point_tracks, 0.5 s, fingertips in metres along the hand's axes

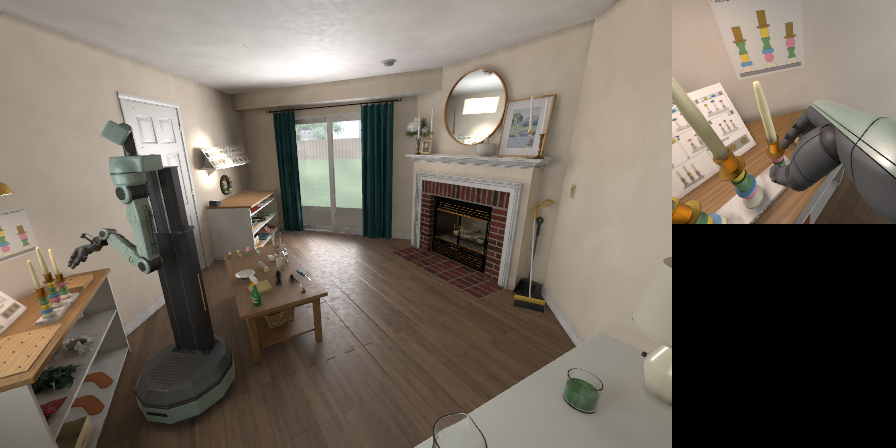R -1536 238 1631, -35 88 -33, -84 -13 53, 19, tips 19 29 149, 20 82 150, 8 52 89, -13 48 80. Base. Camera 853, -4 -96 -29
0: (84.5, 245.2, 1.670)
1: (72.4, 264.6, 1.620)
2: (70.2, 263.2, 1.641)
3 thumb: (0.019, 0.029, 0.149)
4 index: (0.020, 0.082, 0.150)
5 middle: (0.008, 0.052, 0.089)
6 ring: (-0.013, 0.048, 0.080)
base: (0.000, 0.000, 0.000)

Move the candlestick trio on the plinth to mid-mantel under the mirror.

0: (86.8, 246.6, 1.672)
1: (73.9, 265.6, 1.618)
2: (71.7, 264.3, 1.639)
3 thumb: (0.019, 0.030, 0.149)
4 index: (0.020, 0.083, 0.150)
5 middle: (0.008, 0.052, 0.090)
6 ring: (-0.014, 0.049, 0.079)
